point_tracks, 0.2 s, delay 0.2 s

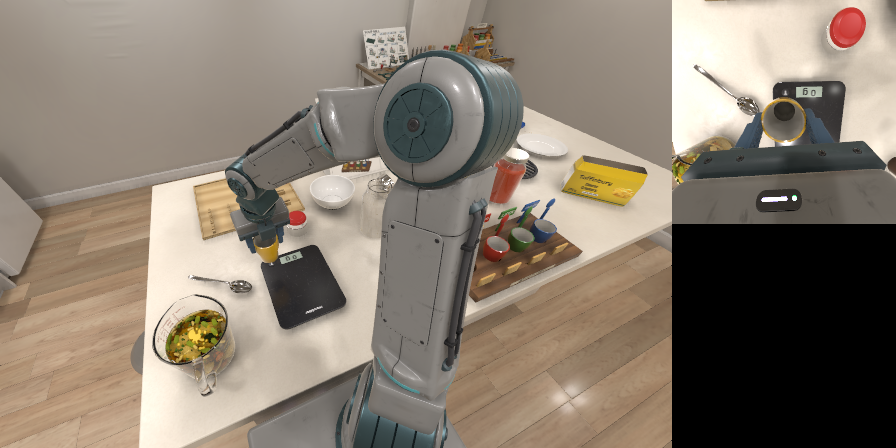R -166 44 683, -9 58 81, 88 -34 34, 57. Base. Head -24 44. Camera 642, 0 -72 -69
0: (258.7, 210.4, 0.586)
1: (249.3, 247.3, 0.670)
2: (280.4, 235.7, 0.696)
base: (0.000, 0.000, 0.000)
head: (-0.418, 0.767)

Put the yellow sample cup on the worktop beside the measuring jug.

0: (204.8, 232.6, 0.567)
1: (203.7, 267.0, 0.652)
2: (233.1, 255.7, 0.675)
